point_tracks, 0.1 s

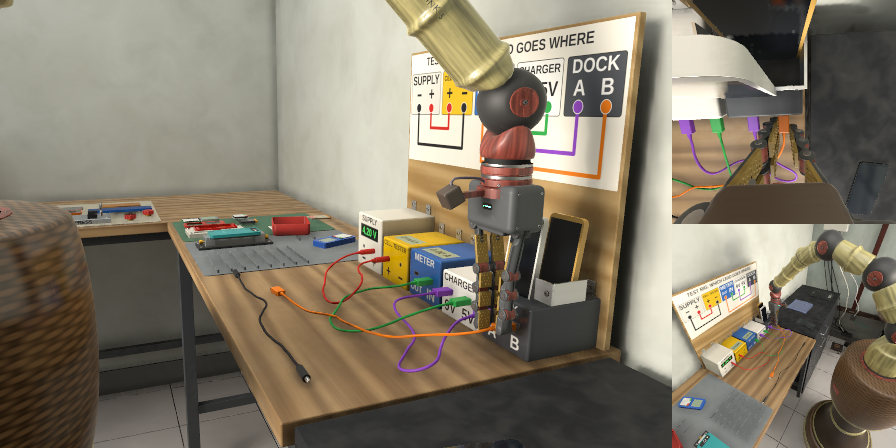R 214 123 733, 0 98 20, 38 19 -91, 16. Base. Camera 328, 0 -98 -20
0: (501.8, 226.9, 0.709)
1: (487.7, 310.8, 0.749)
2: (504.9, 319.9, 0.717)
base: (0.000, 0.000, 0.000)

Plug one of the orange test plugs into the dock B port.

0: (508.2, 223.3, 0.711)
1: (499.5, 308.7, 0.745)
2: (509.4, 313.6, 0.727)
